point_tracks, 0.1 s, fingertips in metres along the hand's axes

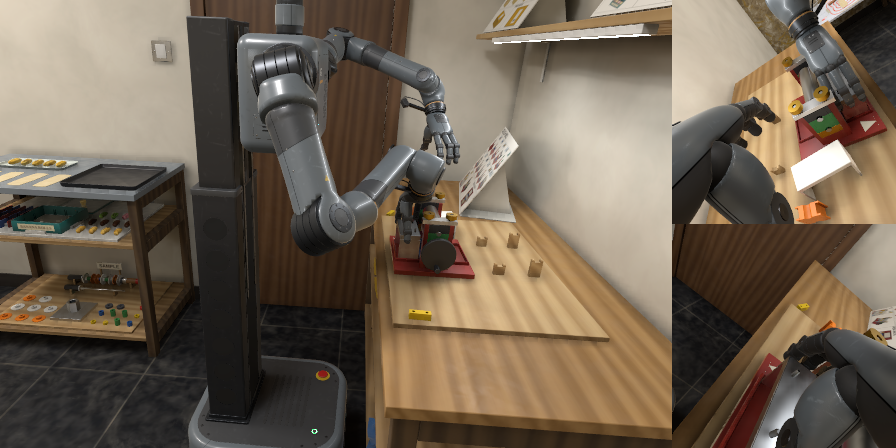R 183 15 1175, -6 92 38, 4 -38 93, 96, tips 17 -16 120, 30 111 121, 6 109 124, -18 108 121. L 297 -201 1347, -4 93 37, -21 -37 91, 96, tips 17 36 107, 32 -129 106, 6 -128 110, -20 -122 109. Base. Camera 1283, 4 -93 -37
0: (409.3, 185.6, 1.130)
1: (406.0, 237.3, 1.121)
2: (401.4, 220.5, 1.229)
3 thumb: (0.017, -0.016, 0.120)
4 index: (0.030, 0.111, 0.121)
5 middle: (0.006, 0.109, 0.124)
6 ring: (-0.018, 0.108, 0.121)
10: (437.0, 117.4, 1.303)
11: (424.6, 153.1, 1.399)
12: (440.2, 161.8, 1.294)
13 thumb: (0.017, 0.036, 0.107)
14 index: (0.032, -0.129, 0.106)
15 middle: (0.006, -0.128, 0.110)
16 ring: (-0.020, -0.122, 0.109)
base: (0.000, 0.000, 0.000)

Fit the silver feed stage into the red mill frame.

0: (409.4, 185.5, 1.129)
1: (406.1, 237.2, 1.122)
2: (401.5, 220.5, 1.228)
3 thumb: (0.015, -0.010, 0.121)
4 index: (0.029, 0.104, 0.123)
5 middle: (0.006, 0.104, 0.125)
6 ring: (-0.017, 0.104, 0.122)
10: (437.1, 117.6, 1.303)
11: (424.8, 153.3, 1.399)
12: (440.1, 162.1, 1.294)
13 thumb: (0.017, 0.034, 0.108)
14 index: (0.031, -0.127, 0.109)
15 middle: (0.006, -0.127, 0.110)
16 ring: (-0.020, -0.126, 0.107)
